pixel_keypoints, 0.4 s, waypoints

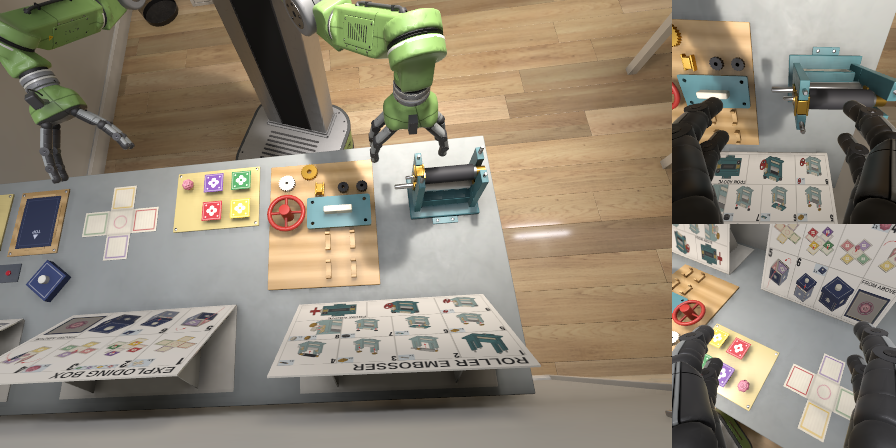R -502 -134 807, 43 85 31, -87 48 -12, 126, tips 18 -74 147, 18 74 147, -18 74 147, -18 -74 147. L 142 -155 778, 12 40 91, 99 -8 -10, 113, tips 19 63 147, 18 -66 147, -18 -66 148, -18 66 147. Base. Camera 918, -12 -33 -94

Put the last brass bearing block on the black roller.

R220321501290378500224427500r500500500 L514333569549393547498401552t500490499i500519499m500517499r500483499 B500500500
